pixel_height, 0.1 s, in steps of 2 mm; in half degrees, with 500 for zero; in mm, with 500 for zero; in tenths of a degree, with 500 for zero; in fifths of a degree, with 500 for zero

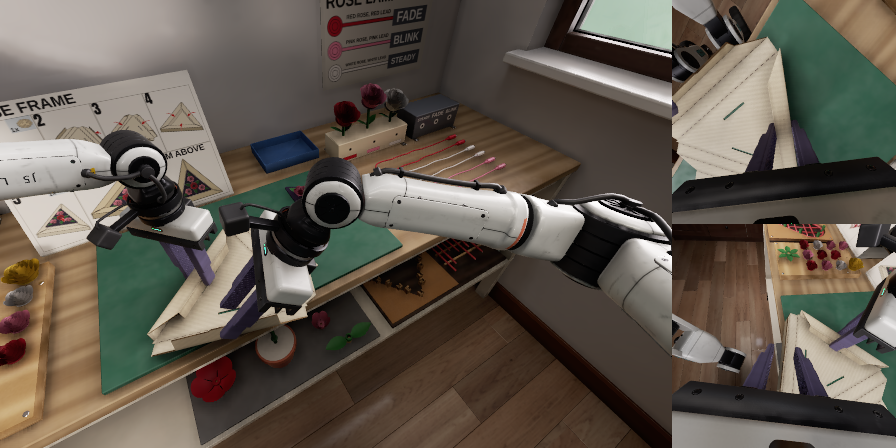R -155 412 210, -59 79 -15, -26 -1 97, 37. L -262 478 329, 0 100 0, -97 0 25, 28. Base. Head -6 46. Camera 1272, 0 72 70, 100 0 0

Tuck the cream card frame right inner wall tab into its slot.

R230324428518500502500 L198274397500500500497 B500500500
